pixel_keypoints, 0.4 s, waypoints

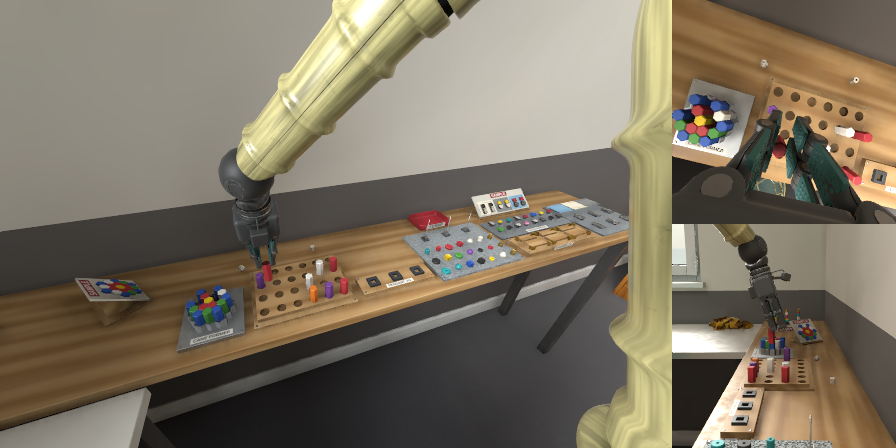R -166 70 586, -9 66 75, 95 -17 27, 17. Camera 511, 0 -85 -53

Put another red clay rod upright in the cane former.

R350512426361567439376562437
